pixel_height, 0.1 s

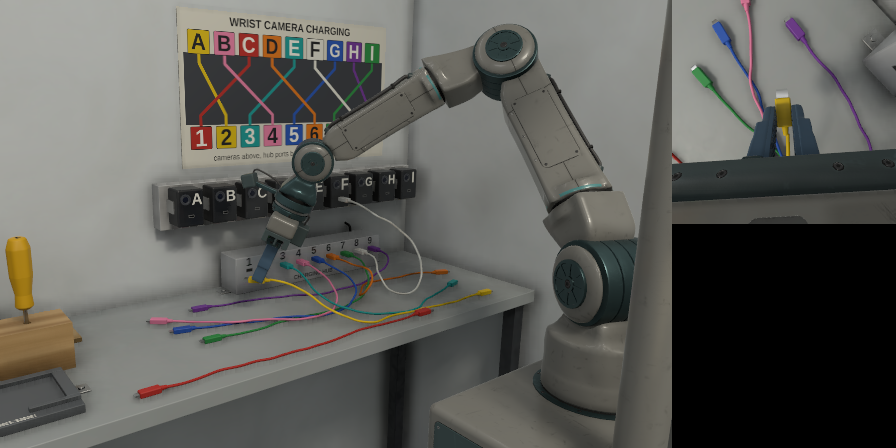R -130 318 1040, -42 91 2, 3 -1 100, 15. Camera 401, 0 21 98, 100 -2 0

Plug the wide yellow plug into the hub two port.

R274257098501519500485
